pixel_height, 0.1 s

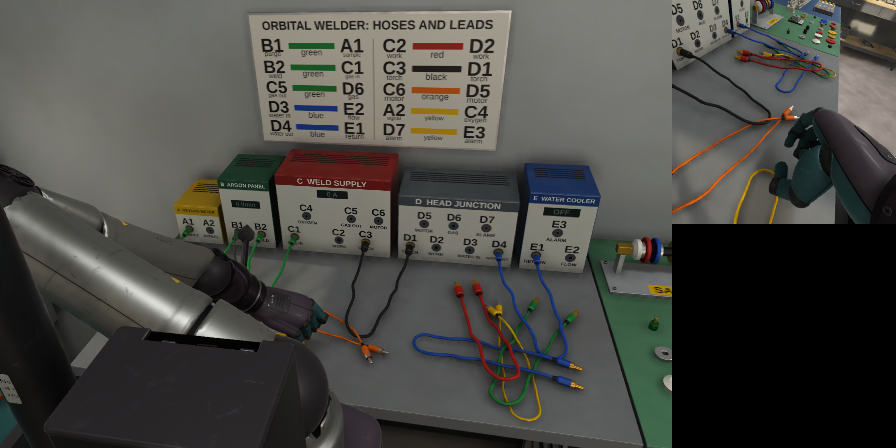R -99 692 771, 9 91 40, 98 0 -21, 11, tips 17 28 106, 17 66 107, 7 43 74, -10 40 66, -21 39 59. Base. Camera 761, -3 53 85, 100 5 0

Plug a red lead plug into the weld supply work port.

R303322070500500500499t500501500i500501501m500500500r500500500l500500499 B500500500
